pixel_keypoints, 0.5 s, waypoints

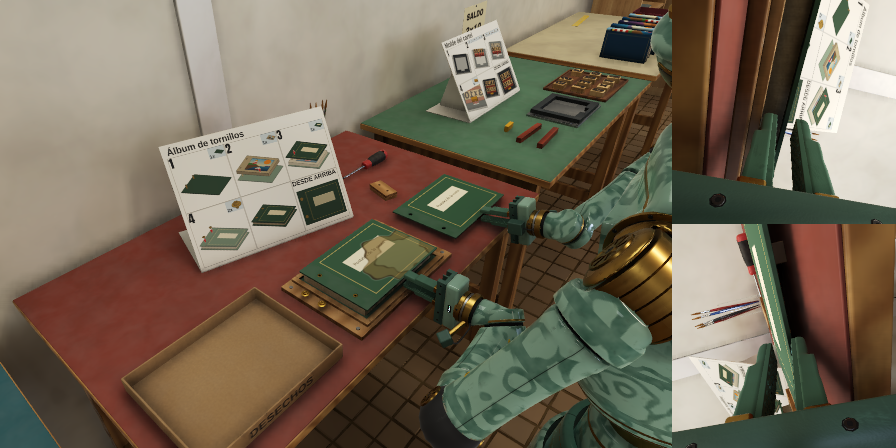R 387 -25 1254, -72 -17 67, 21 87 45, 14. L 159 120 1034, -76 -34 55, -4 -82 -57, 13. Base. Camera 1554, -3 -82 -57

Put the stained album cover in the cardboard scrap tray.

R691495504646476503647493503 L618615509568570508568588508 B500500500
